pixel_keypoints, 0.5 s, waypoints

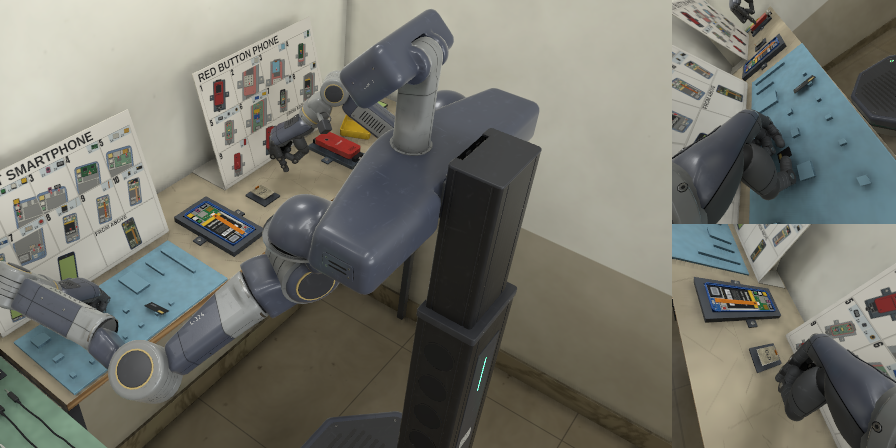R -120 -138 1716, -3 76 64, -100 0 -5, 0, tips 21 44 80, 17 48 125, 6 44 74, -10 40 66, -22 39 60. L -487 200 1409, -2 75 67, -51 57 -65, 6, tips 17 -32 107, 18 -61 108, 6 -43 74, -10 -40 66, -22 -39 60. Base. Camera 1078, 4 -77 -64

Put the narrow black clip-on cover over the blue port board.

R449351500t500500500i500500500m500500500r500500500l500500500 L243586500252654502260644499t501496498i501506499m500500497r500500497l501500497 B500500500
